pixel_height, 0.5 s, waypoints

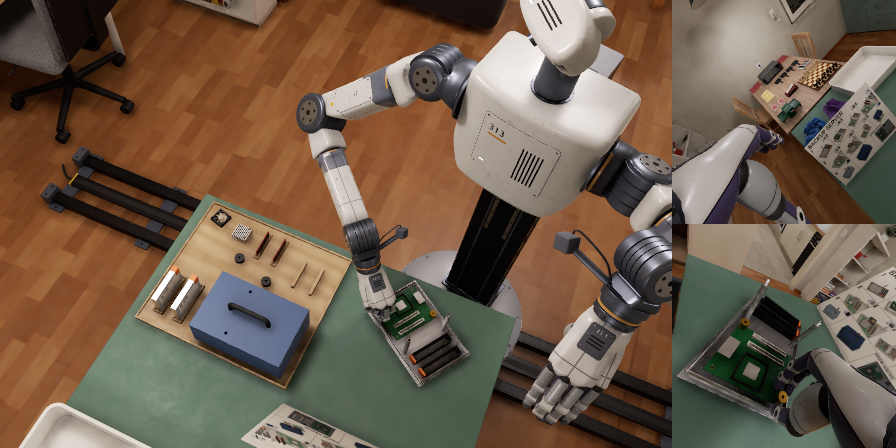R 145 1451 633, -1 100 1, 43 1 -90, 17, tips 14 31 124, 24 62 125, 6 63 125, -10 40 59, -21 39 54. L 335 884 285, 0 100 0, 62 0 79, 96, tips 15 12 123, 21 -106 124, 4 -106 125, -13 -107 122, -28 -104 102. Base. Camera 1487, 2 86 51, 100 -3 0

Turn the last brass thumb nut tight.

R378305036501381499500t501502501i500499500m501498500r500500506l500500505 L552371603500500500500 B500500500
